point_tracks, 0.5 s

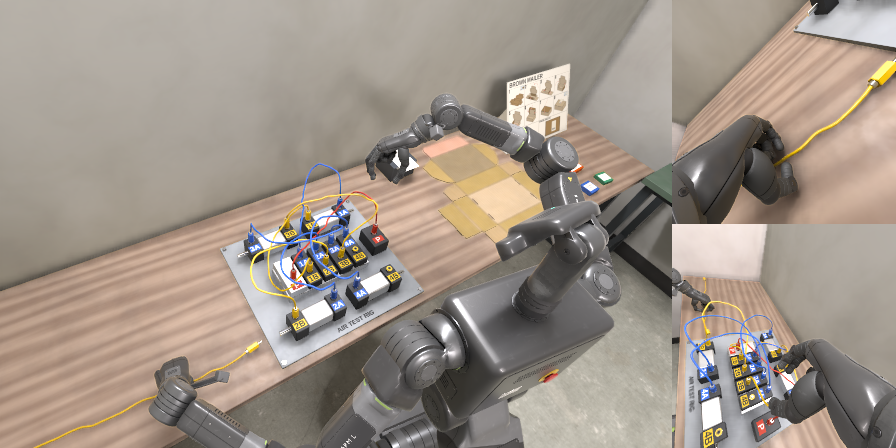R 129 -126 1059, -17 84 52, -97 -24 7, 45, tips 15 17 124, 24 76 125, 6 77 125, -10 40 66, -21 39 59. L -376 404 1010, -9 65 75, 44 70 -56, 10, tips 18 -29 106, 18 -64 107, 6 -44 74, -10 -40 66, -22 -39 59. Base. Camera 1863, 10 -64 -76
0: (395.0, 132.5, 0.997)
1: (395.7, 178.5, 1.057)
2: (371.8, 172.8, 1.062)
3: (0.015, 0.017, 0.124)
4: (0.024, 0.076, 0.125)
5: (0.006, 0.077, 0.125)
6: (-0.010, 0.040, 0.066)
7: (-0.021, 0.039, 0.059)
10: (176.4, 364.5, 0.919)
11: (187.7, 388.3, 1.001)
12: (185.0, 377.3, 1.018)
13: (0.018, -0.029, 0.106)
14: (0.018, -0.064, 0.107)
15: (0.006, -0.044, 0.074)
16: (-0.010, -0.040, 0.066)
17: (-0.022, -0.039, 0.059)
base: (0.000, 0.000, 0.000)

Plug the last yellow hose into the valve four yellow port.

0: (394.6, 132.3, 0.996)
1: (395.4, 178.3, 1.057)
2: (371.4, 172.7, 1.061)
4: (0.024, 0.077, 0.125)
10: (176.9, 365.2, 0.923)
11: (188.1, 388.8, 1.005)
12: (185.3, 377.7, 1.021)
14: (0.017, -0.066, 0.108)
15: (0.006, -0.044, 0.075)
17: (-0.021, -0.039, 0.060)
